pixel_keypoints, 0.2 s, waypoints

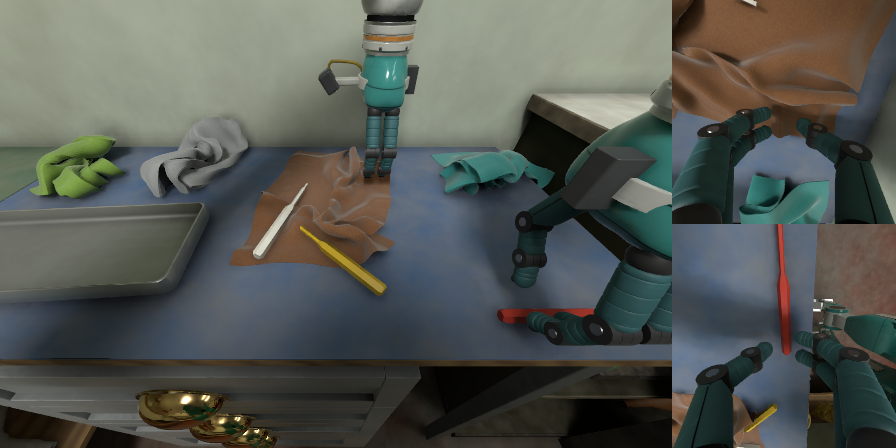R 179 62 208, 0 73 68, 0 68 -73, 24, tips 0 -21 145, 12 20 147, -12 20 146. L 62 -103 391, 0 72 69, 0 -69 72, 26, tips 0 22 145, 12 -22 147, -12 -21 146. Base. Head 0 43. Camera 1048, 0 -73 -68

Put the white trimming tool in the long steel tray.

R836376446683547478717622456t500500500i500500500m500500500 L543255446532380464535403451t500500500i500501499m500500499 B500500500
